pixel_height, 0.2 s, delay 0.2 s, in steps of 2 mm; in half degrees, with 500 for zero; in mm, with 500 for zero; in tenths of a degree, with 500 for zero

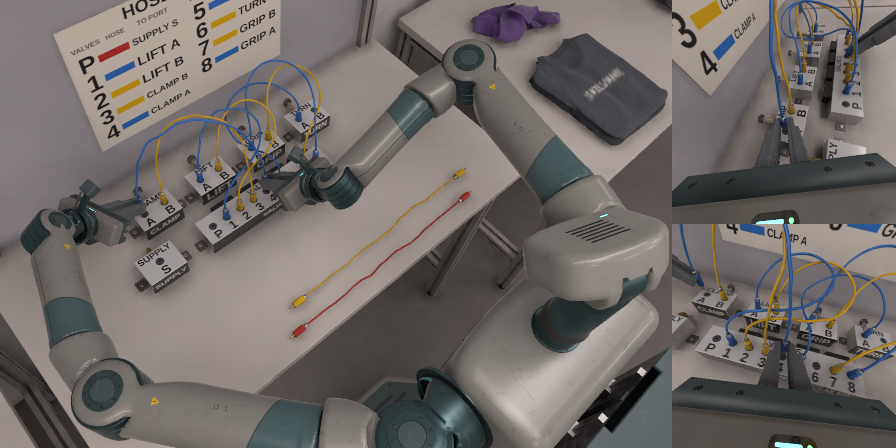R -55 1100 750, -56 68 48, 64 0 76, 13. L -334 1102 668, 33 68 66, 90 0 -44, 13. Base. Camera 2038, 8 86 50, 100 -9 0

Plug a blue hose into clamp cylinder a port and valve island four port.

R268180469500500500487 L136205469500500500487 B500500500
